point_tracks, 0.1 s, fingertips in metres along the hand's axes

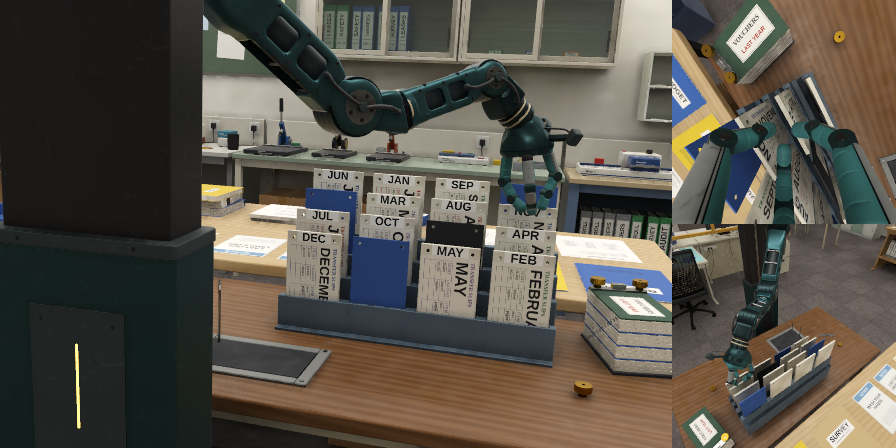R 353 -35 1245, 15 96 23, -95 20 -23, 23, tips 0 -20 153, 17 10 152, -17 10 152. Base. Camera 461, 4 -98 -19
0: (524.8, 137.7, 1.218)
1: (540.9, 201.2, 1.250)
2: (519.9, 205.8, 1.240)
3 thumb: (0.000, -0.020, 0.153)
4 index: (0.017, 0.010, 0.152)
5 middle: (-0.017, 0.010, 0.152)
base: (0.000, 0.000, 0.000)

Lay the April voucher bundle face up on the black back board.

0: (524.2, 145.2, 1.220)
1: (540.3, 208.4, 1.252)
2: (519.2, 213.0, 1.243)
3 thumb: (0.000, -0.019, 0.153)
